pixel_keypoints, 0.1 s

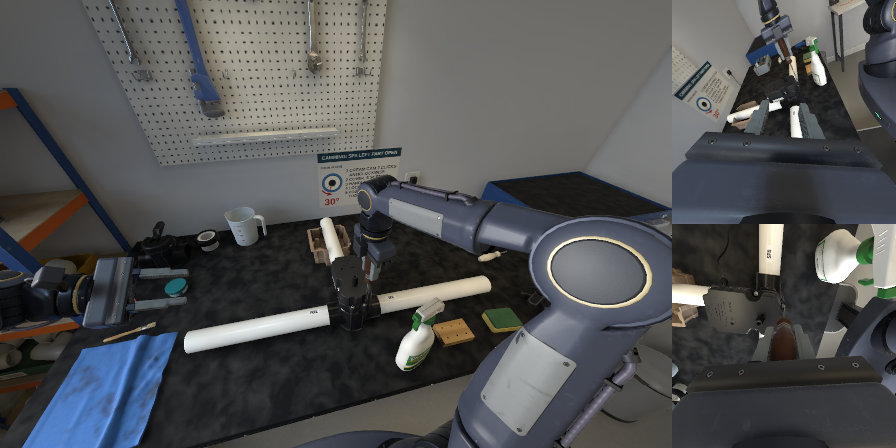R 88 119 601, 1 80 60, 40 55 -73, 27. L -301 121 452, 89 3 46, 17 90 -39, 42. Base. Camera 744, 0 -80 -60

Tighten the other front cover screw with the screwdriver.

R537514501529565481536571523 L260602500343617500346568500
